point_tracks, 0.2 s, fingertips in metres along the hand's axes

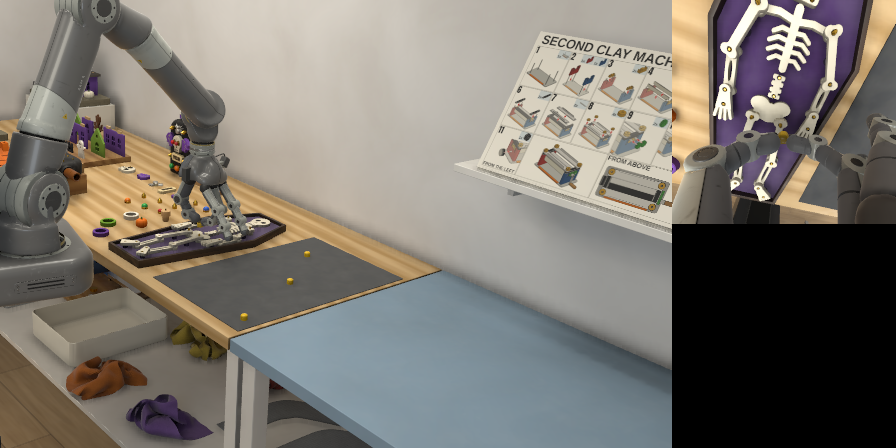R -331 -2 2097, -7 94 33, 84 23 -49, 7, tips 0 -17 158, 30 111 168, 0 13 160, -30 111 167. Base. Camera 786, 7 -94 -34
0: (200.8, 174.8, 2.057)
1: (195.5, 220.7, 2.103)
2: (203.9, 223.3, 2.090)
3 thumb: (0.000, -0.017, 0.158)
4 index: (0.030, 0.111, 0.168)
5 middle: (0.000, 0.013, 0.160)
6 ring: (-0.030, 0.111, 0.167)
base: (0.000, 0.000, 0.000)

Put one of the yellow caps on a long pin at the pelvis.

0: (200.0, 179.6, 2.065)
1: (195.8, 225.4, 2.110)
2: (202.1, 227.4, 2.100)
3 thumb: (0.000, -0.015, 0.157)
4 index: (0.030, 0.112, 0.167)
5 middle: (0.000, 0.010, 0.159)
